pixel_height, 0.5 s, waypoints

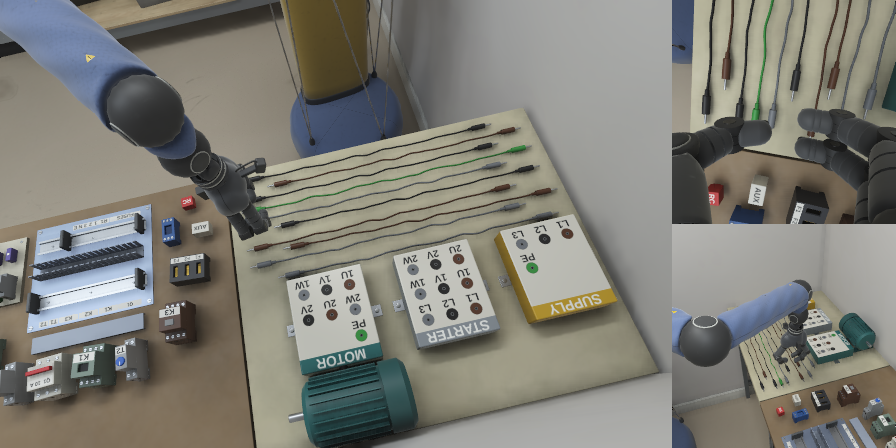R -237 740 359, 13 99 10, 31 6 -95, 22, tips 0 -23 159, 15 22 160, -15 22 160. Camera 846, -8 92 39, 100 9 0

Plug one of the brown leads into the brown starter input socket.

R246224132489511514501t500500500i500500500m500500500
